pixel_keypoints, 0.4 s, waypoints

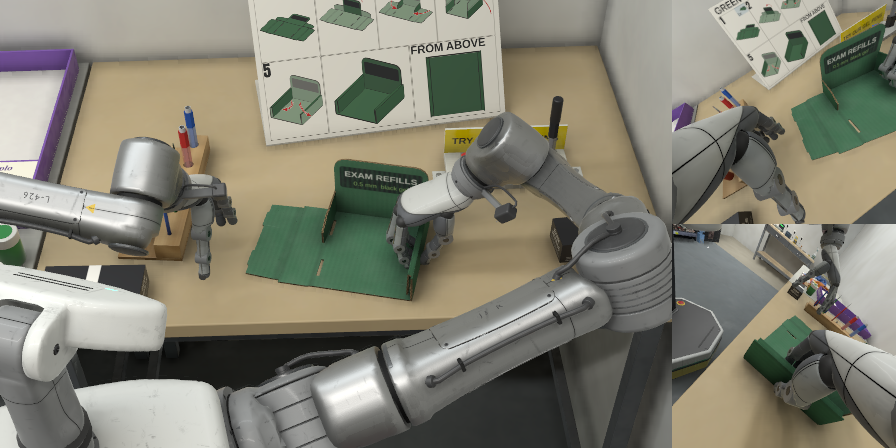R 126 48 1498, 0 71 70, -100 -4 4, 5, tips 18 45 133, 25 67 136, 6 65 136, -13 61 130. L -173 27 1465, 18 79 59, -12 61 -78, 104, tips 9 10 133, 25 -113 135, 7 -113 136, -11 -113 132. Base. Camera 1107, -3 -71 -70

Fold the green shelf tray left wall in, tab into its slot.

R588458500589546500576546500t504519492i499489497m500493497r501494497 L360428500372569500390489500t500500500i500501500m500500500r500500500 B500500500
